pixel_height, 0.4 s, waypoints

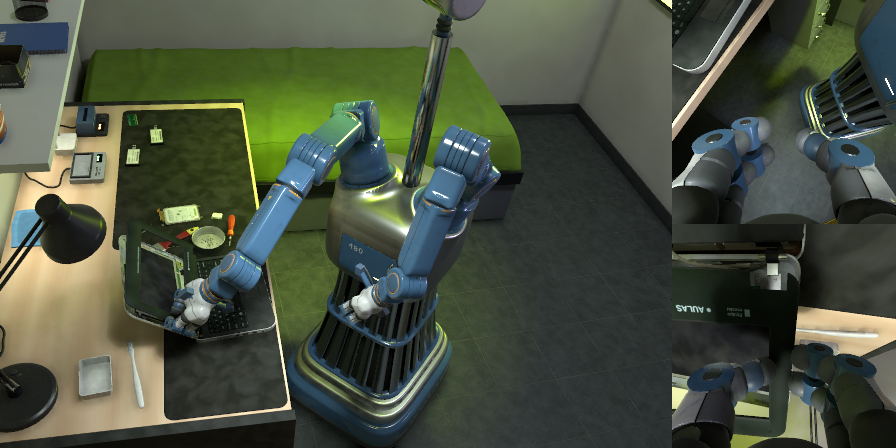R -257 1210 996, -67 75 0, 16 13 -98, 11, tips 0 -18 108, 15 15 111, -15 15 111. L 164 1238 1079, -40 84 37, 71 3 70, 20, tips 0 22 116, 15 -20 117, -15 -20 117. Camera 1324, 6 67 74, 100 -9 0

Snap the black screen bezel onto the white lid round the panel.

R175317110500500500489t500511491i501493495m500493496 L355307086500500500501t500500500i500500500m500500500
